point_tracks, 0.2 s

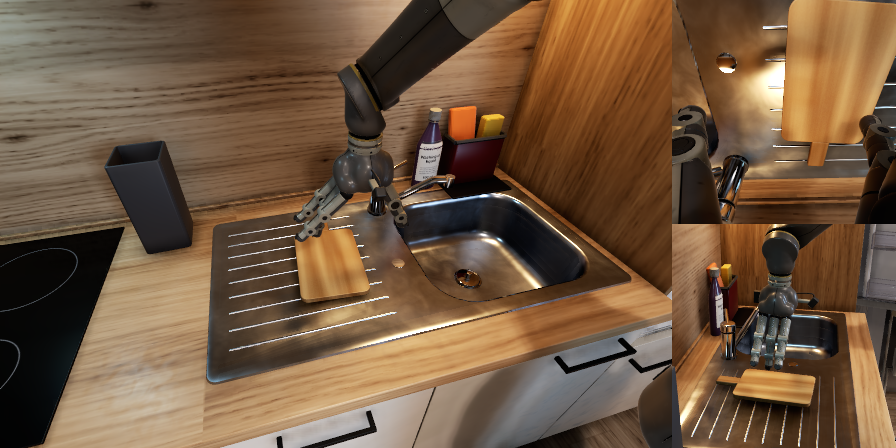R 50 -1 697, 0 76 65, -98 11 -13, 152, tips 0 -93 176, 30 125 157, 0 91 178, -30 123 159. Camera 1416, -1 -78 -62
0: (361.9, 173.5, 0.619)
1: (398.3, 218.2, 0.708)
2: (318.1, 227.4, 0.685)
3: (0.000, -0.093, 0.176)
4: (0.030, 0.125, 0.157)
5: (0.000, 0.091, 0.178)
6: (-0.030, 0.123, 0.159)

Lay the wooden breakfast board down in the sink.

0: (336.5, 177.2, 0.614)
1: (376.1, 223.3, 0.700)
2: (294.1, 231.5, 0.677)
3: (0.000, -0.092, 0.176)
6: (-0.030, 0.125, 0.157)
